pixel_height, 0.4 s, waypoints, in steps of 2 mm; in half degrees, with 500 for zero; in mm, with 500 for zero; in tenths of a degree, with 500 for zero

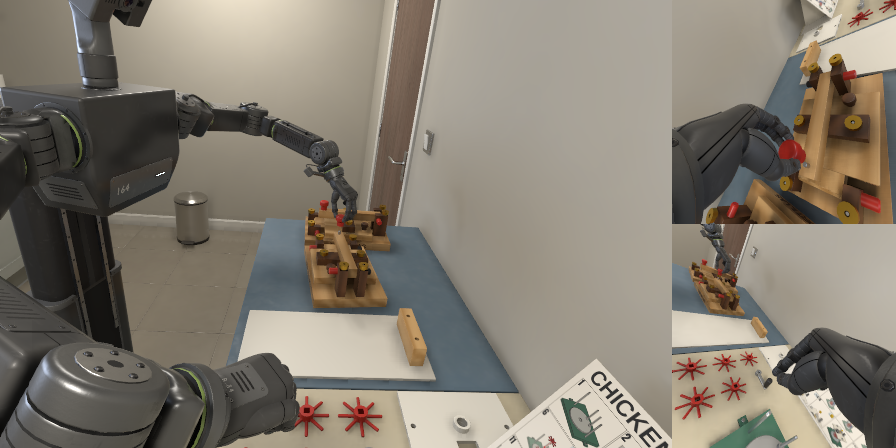R -46 335 269, 6 95 32, 73 -26 63, 0, tips 8 37 102, 17 40 105, 6 37 57, -8 35 51, -18 34 46. L 60 443 1053, -1 100 0, -81 0 59, 22, tips 13 -19 104, 21 -54 106, 6 -55 105, -9 -36 47, -18 -35 43. Base. Camera 1469, 4 41 91, 100 -10 0

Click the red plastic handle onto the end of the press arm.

R258412567t502500500i501500500m500500501r500500500l500500500 L341219506500499500485t503475491i497513495m499511495r500501501l500500500 B500500500
